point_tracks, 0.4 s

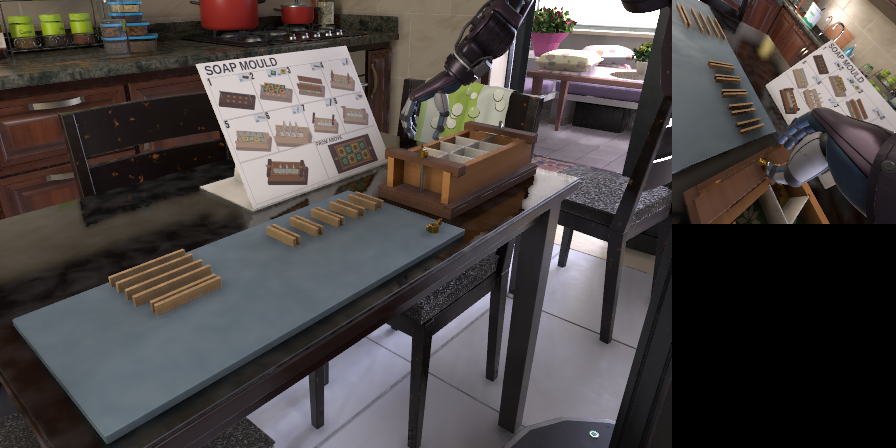R 165 -170 983, -3 91 41, -97 -13 22, 32, tips 13 17 104, 18 61 105, 4 62 105, -10 62 102, -24 64 92. Base. Camera 1166, -1 -91 -42
0: (429.6, 65.9, 0.934)
1: (437.0, 133.3, 0.977)
2: (409.4, 130.9, 0.989)
3: (0.013, 0.017, 0.104)
4: (0.018, 0.061, 0.105)
5: (0.004, 0.062, 0.105)
6: (-0.010, 0.062, 0.102)
7: (-0.024, 0.064, 0.092)
base: (0.000, 0.000, 0.000)

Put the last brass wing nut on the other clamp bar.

0: (433.9, 62.0, 0.939)
1: (439.3, 129.2, 0.985)
2: (411.9, 127.9, 0.981)
5: (0.004, 0.061, 0.106)
